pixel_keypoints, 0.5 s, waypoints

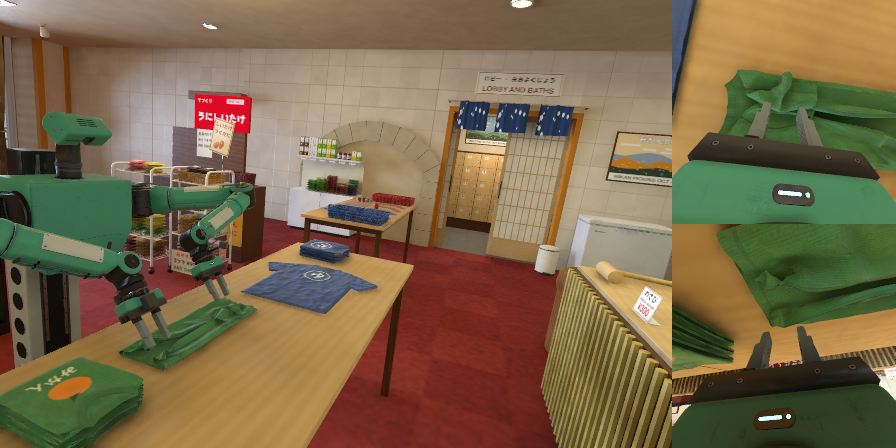R -464 298 964, 46 89 -3, 37 -16 92, 38. L -384 236 1236, 45 89 -3, -38 16 -91, 38. Base. Camera 593, 10 -97 -20

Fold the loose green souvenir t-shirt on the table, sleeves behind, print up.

R301576480295650492320638494 L375537458372595467389586471
